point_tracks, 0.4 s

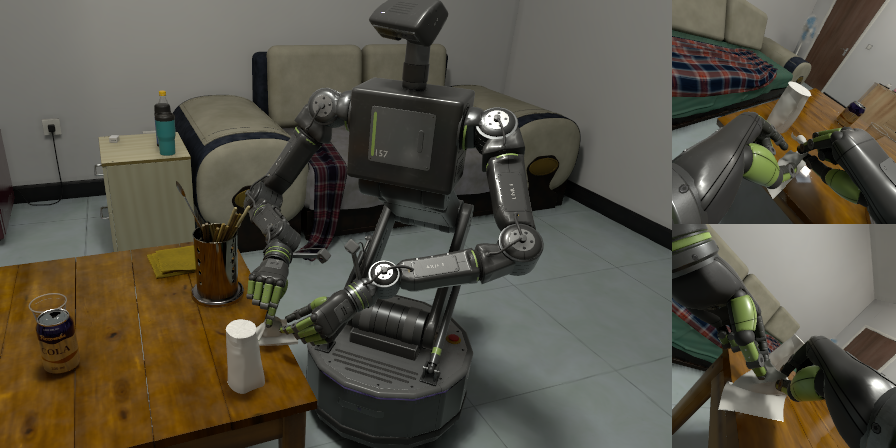R -140 201 1178, -17 96 -22, 2 -22 -98, 0, tips 12 42 125, 18 52 126, 7 44 66, -10 42 59, -21 41 54. L -99 206 1173, -88 30 36, 22 -40 89, 11, tips 15 -28 125, 15 -66 125, 7 -43 74, -10 -40 66, -22 -39 60. Camera 1323, 5 -90 -43
0: (278.8, 263.5, 1.205)
1: (268.2, 320.2, 1.188)
2: (267.3, 319.6, 1.168)
3: (0.012, 0.042, 0.125)
4: (0.018, 0.052, 0.126)
5: (0.007, 0.044, 0.066)
6: (-0.010, 0.042, 0.059)
7: (-0.021, 0.041, 0.054)
10: (338.4, 308.3, 1.130)
11: (289.2, 318.5, 1.187)
12: (284.7, 326.9, 1.159)
13: (0.015, -0.028, 0.125)
14: (0.015, -0.066, 0.125)
15: (0.007, -0.043, 0.074)
16: (-0.010, -0.040, 0.066)
17: (-0.022, -0.039, 0.060)

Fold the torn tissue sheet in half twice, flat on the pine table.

0: (278.9, 263.4, 1.205)
1: (268.3, 320.1, 1.188)
2: (267.4, 319.5, 1.168)
3: (0.016, 0.049, 0.123)
4: (0.018, 0.045, 0.123)
6: (-0.010, 0.041, 0.060)
7: (-0.021, 0.040, 0.055)
10: (336.3, 309.2, 1.132)
11: (287.3, 319.4, 1.189)
12: (282.7, 327.9, 1.161)
17: (-0.021, -0.039, 0.060)
